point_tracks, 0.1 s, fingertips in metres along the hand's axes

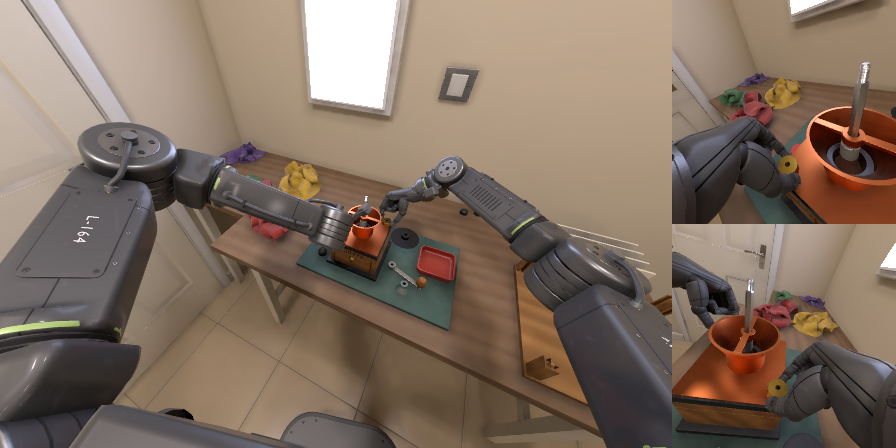R 146 -11 638, -31 86 41, -71 -50 50, 11, tips 15 22 105, 13 55 105, 6 36 54, -8 34 49, -18 33 44. L 4 24 601, 35 45 82, 60 56 -57, 11, tips 12 -22 105, 13 -55 105, 5 -37 55, -8 -33 49, -18 -33 44. Base. Camera 571, 0 -71 -71
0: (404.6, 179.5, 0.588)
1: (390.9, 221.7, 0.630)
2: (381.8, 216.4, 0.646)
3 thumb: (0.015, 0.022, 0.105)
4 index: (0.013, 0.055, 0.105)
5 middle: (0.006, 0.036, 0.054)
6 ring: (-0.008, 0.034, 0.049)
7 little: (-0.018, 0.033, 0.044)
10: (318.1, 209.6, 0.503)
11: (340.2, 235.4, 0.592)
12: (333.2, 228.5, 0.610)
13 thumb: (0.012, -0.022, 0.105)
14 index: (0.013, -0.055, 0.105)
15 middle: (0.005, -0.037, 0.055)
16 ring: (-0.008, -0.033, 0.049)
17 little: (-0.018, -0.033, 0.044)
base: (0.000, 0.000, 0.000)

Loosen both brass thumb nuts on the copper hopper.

0: (409.2, 182.0, 0.579)
1: (390.4, 222.7, 0.627)
2: (383.2, 215.7, 0.647)
3 thumb: (0.015, 0.021, 0.105)
4 index: (0.013, 0.057, 0.105)
5 middle: (0.006, 0.037, 0.055)
7 little: (-0.017, 0.033, 0.044)
10: (315.9, 205.6, 0.511)
11: (339.0, 236.1, 0.590)
12: (334.6, 227.7, 0.612)
13 thumb: (0.013, -0.021, 0.104)
14 index: (0.013, -0.056, 0.105)
15 middle: (0.005, -0.037, 0.056)
16 ring: (-0.008, -0.033, 0.050)
